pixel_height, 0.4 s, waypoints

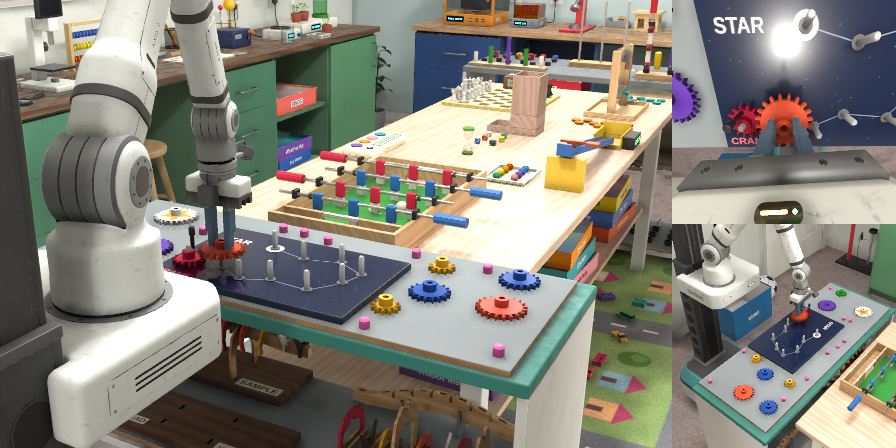R -208 556 1469, 0 100 0, 91 0 -42, 23. Base. Camera 637, 0 34 94, 100 0 0

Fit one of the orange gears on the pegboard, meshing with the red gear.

R221253054500501500477 B500500500
